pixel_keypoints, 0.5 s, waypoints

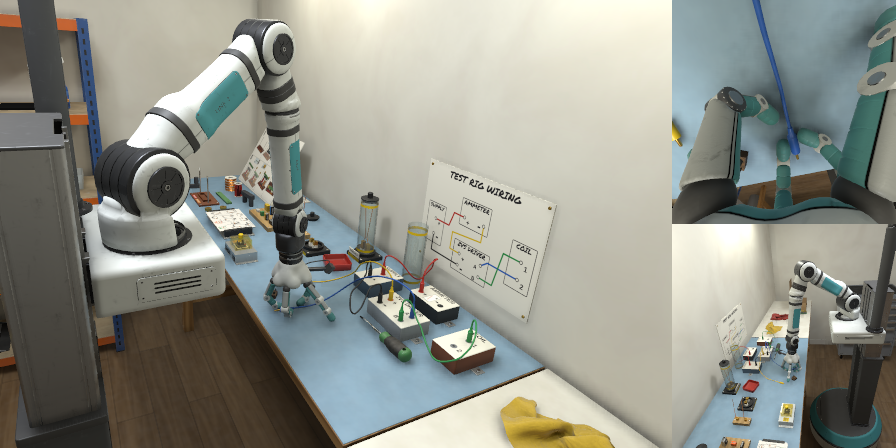R -115 225 1240, -1 91 41, -73 27 -63, 31, tips 0 -22 132, 113 -36 129, 15 19 131, -15 19 131, -112 -36 130. Base. Camera 665, 7 -93 -36

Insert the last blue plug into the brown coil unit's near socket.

R456567501463621499450631504t500508500i500500500m500500502r503497502l499500499 B500500500
